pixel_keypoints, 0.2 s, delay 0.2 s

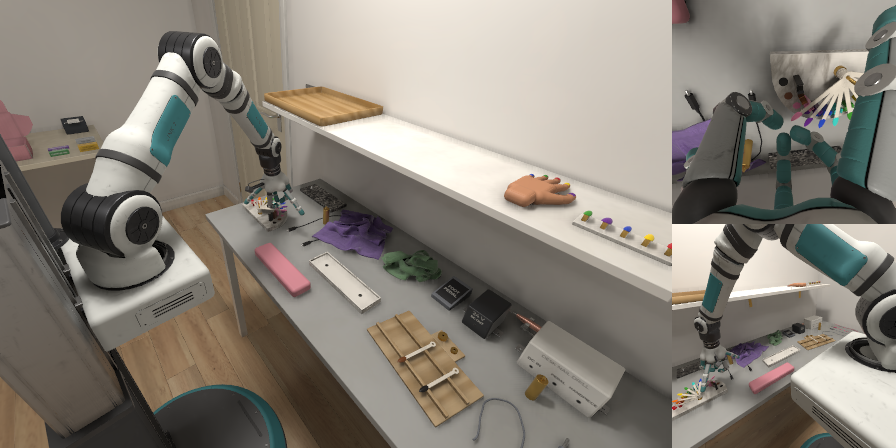R -223 -77 1225, 1 72 70, 28 -67 69, 14, tips 0 -15 132, 112 -37 129, 9 12 133, -9 12 133, -112 -37 129. Base. Camera 745, 4 -82 -57

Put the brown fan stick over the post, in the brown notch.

R447437416451479430458467431t500500500i500500500m501501500r500500500l500500500 B500500500
